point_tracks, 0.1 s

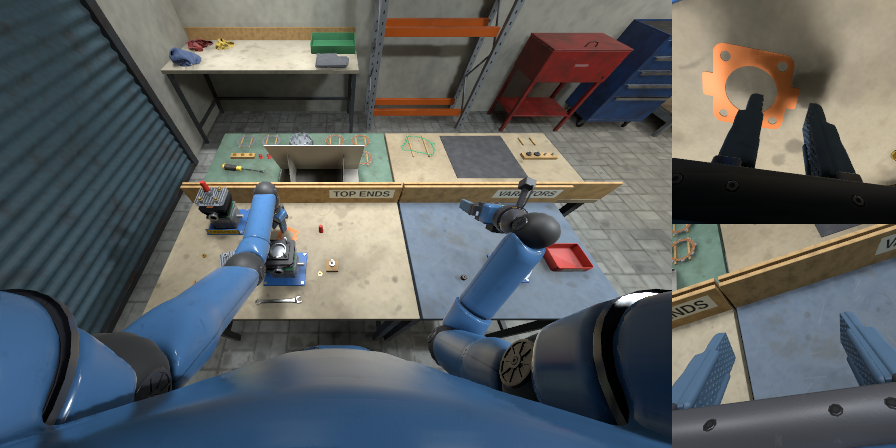R 437 -53 673, 12 -30 95, 99 13 -9, 94. L -244 14 965, 0 56 83, -89 -38 26, 37. Base. Head 0 56. Camera 852, 0 -56 -83
0: (504.3, 216.1, 0.560)
1: (460.9, 203.1, 0.678)
2: (500.4, 207.6, 0.668)
10: (271.9, 209.3, 0.866)
11: (273.0, 223.8, 0.972)
12: (283.9, 228.9, 0.958)
base: (0.000, 0.000, 0.000)
head: (0.000, 0.977)

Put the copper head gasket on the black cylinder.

0: (504.2, 216.1, 0.560)
1: (460.9, 203.1, 0.678)
2: (500.3, 207.6, 0.669)
10: (272.8, 212.6, 0.882)
11: (273.8, 226.5, 0.989)
12: (284.6, 231.5, 0.974)
head: (-0.001, 0.976)
